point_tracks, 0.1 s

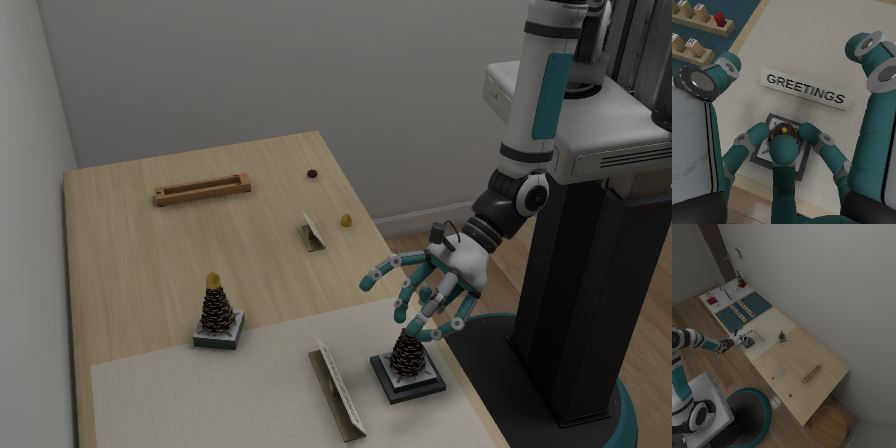R 111 144 1088, -63 78 -3, 3 5 100, 64, tips 0 -74 149, 85 -28 142, 14 20 147, 12 -17 94, -23 -8 147. Base. Camera 891, 0 -80 -60
0: (461.7, 257.4, 1.092)
1: (412.8, 323.1, 1.047)
2: (408.4, 318.7, 1.130)
3: (0.000, -0.074, 0.149)
4: (0.085, -0.028, 0.142)
5: (0.014, 0.020, 0.147)
6: (0.012, -0.017, 0.094)
7: (-0.023, -0.008, 0.147)
base: (0.000, 0.000, 0.000)

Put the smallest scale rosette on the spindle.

0: (460.3, 230.7, 1.076)
1: (410.6, 296.4, 1.030)
2: (406.3, 293.6, 1.116)
3: (0.000, -0.077, 0.149)
4: (0.088, -0.029, 0.141)
5: (0.014, 0.019, 0.147)
6: (0.012, -0.017, 0.093)
